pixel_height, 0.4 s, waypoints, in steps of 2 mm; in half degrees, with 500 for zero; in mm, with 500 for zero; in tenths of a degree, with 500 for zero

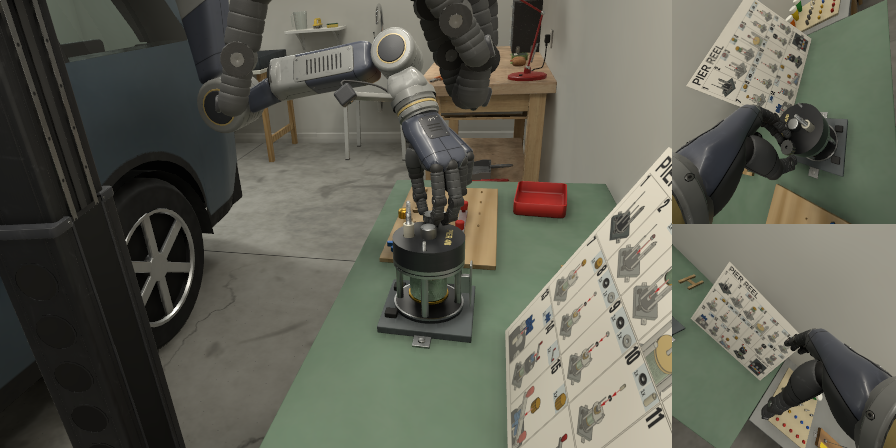R 1 40 257, 0 100 0, 100 0 -8, 96, tips 15 -12 123, 21 106 124, 4 106 125, -13 107 122, -28 104 102. L 115 293 658, 0 100 0, -39 0 92, 28, tips 15 -25 124, 24 -68 125, 6 -69 126, -10 -40 66, -21 -39 59. Base. Camera 1288, -3 42 91, 100 8 0

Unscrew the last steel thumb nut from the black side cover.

R343084624 L430211497500500500491t500496500i500504500m500506499r500500499l500500500 B500500500
